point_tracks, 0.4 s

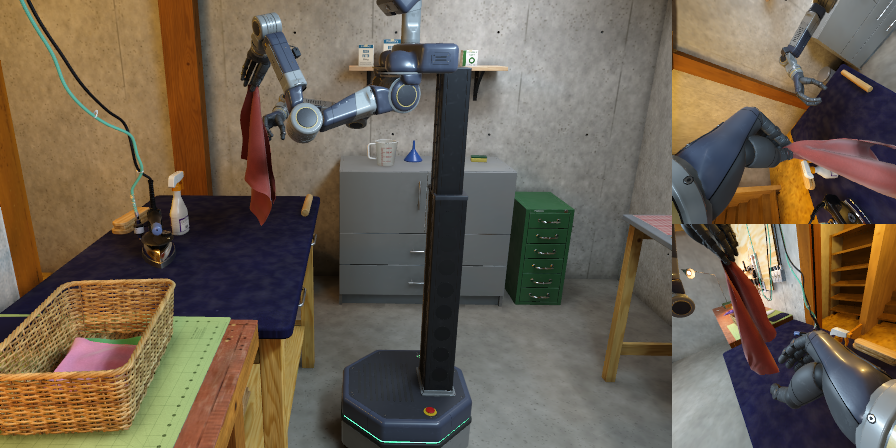R -222 -327 1953, 32 81 -48, -82 -2 -57, 34, tips 15 22 124, 21 71 125, 4 71 125, -13 72 121, -28 73 109. L -262 -435 1673, -42 81 42, -6 44 -90, 0, tips 13 -40 126, 20 -51 126, 4 -49 126, -13 -47 122, -27 -48 109. Base. Camera 1511, 0 -95 -32
0: (267.0, 112.1, 2.011)
1: (281.7, 135.9, 1.968)
2: (268.8, 134.2, 1.937)
3: (0.015, 0.022, 0.124)
4: (0.021, 0.071, 0.125)
5: (0.004, 0.071, 0.125)
6: (-0.013, 0.072, 0.121)
7: (-0.028, 0.073, 0.109)
10: (266.6, 50.9, 1.623)
11: (252.2, 87.0, 1.664)
12: (253.5, 85.8, 1.682)
13: (0.013, -0.040, 0.126)
14: (0.020, -0.051, 0.126)
15: (0.004, -0.049, 0.126)
16: (-0.013, -0.047, 0.122)
17: (-0.027, -0.048, 0.109)
base: (0.000, 0.000, 0.000)

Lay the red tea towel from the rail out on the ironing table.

0: (268.0, 129.5, 2.034)
1: (281.0, 149.8, 1.969)
2: (266.9, 148.9, 1.948)
5: (0.004, 0.072, 0.125)
6: (-0.012, 0.072, 0.121)
10: (266.6, 50.9, 1.623)
11: (252.2, 87.0, 1.664)
12: (253.4, 85.7, 1.682)
13: (0.016, -0.060, 0.119)
14: (0.020, -0.039, 0.121)
15: (0.005, -0.044, 0.123)
16: (-0.013, -0.048, 0.122)
